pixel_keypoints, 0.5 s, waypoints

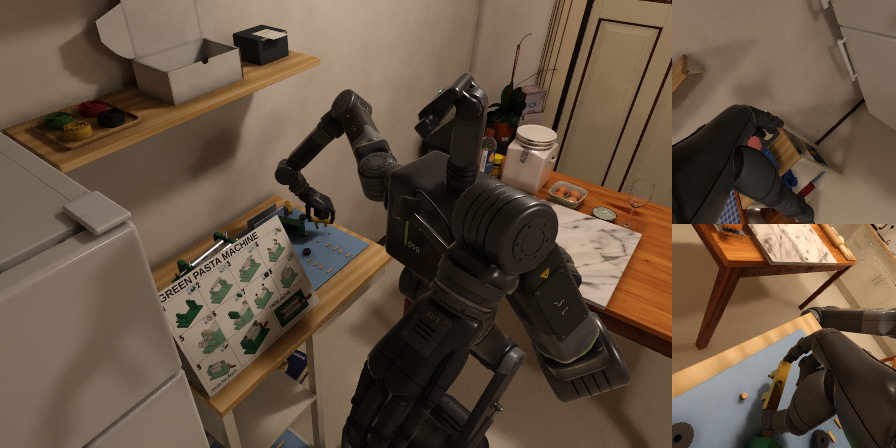R -53 -15 1705, 2 79 61, 98 10 -16, 41, tips 15 8 124, 15 85 126, 6 44 65, -9 40 58, -21 40 53. L 66 191 519, 2 80 61, 77 -40 50, 96, tips 15 12 123, 21 -106 124, 4 -106 125, -13 -107 122, -28 -104 102. Base. Camera 1090, -2 -79 -61

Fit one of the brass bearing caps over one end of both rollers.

R483448499477490498490491499t502523497i502476497m501501498r499501498l500501499 L567653500 B500500500
